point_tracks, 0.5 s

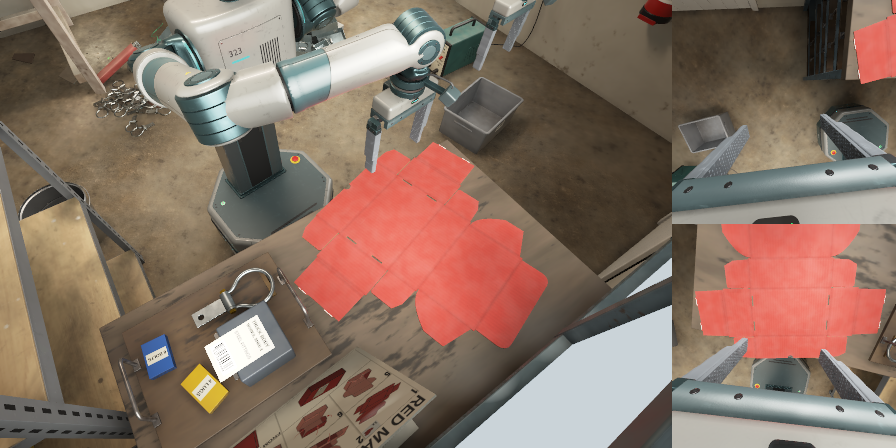R 128 -163 800, -1 51 86, -77 55 -33, 128. L 452 -486 1038, -1 51 86, -77 55 -33, 128. Base. Camera 811, 0 -51 -86
0: (401.6, 106.5, 0.697)
1: (415.8, 133.8, 0.825)
2: (368.0, 165.8, 0.775)
10: (510.1, 11.5, 0.935)
11: (476.0, 64.2, 1.013)
12: (508.1, 44.1, 1.063)
base: (0.000, 0.000, 0.000)

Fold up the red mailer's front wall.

0: (384.2, 112.8, 0.721)
1: (394.5, 146.8, 0.835)
2: (360.2, 160.4, 0.813)
10: (502.7, 25.1, 0.917)
11: (469.1, 78.1, 0.995)
12: (500.9, 56.3, 1.046)
